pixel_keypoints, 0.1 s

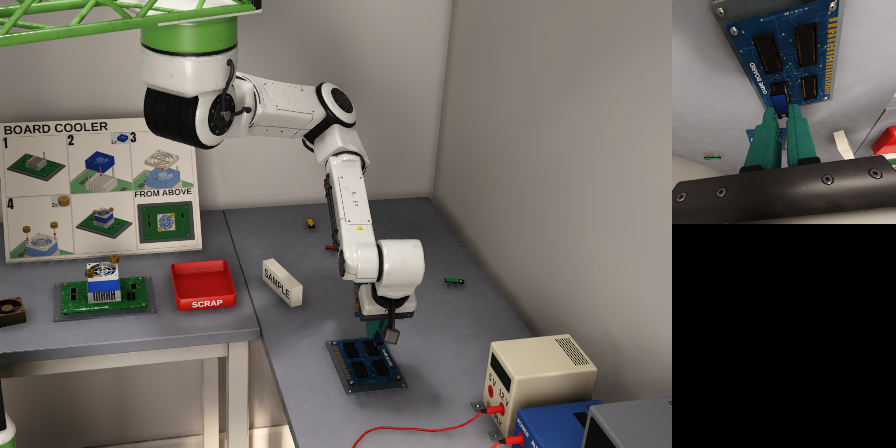R 75 190 1772, -14 57 81, -98 6 -21, 13. Base. Camera 1047, 5 -89 -45

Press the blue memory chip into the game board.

R538624491532673491521674492 B500500500
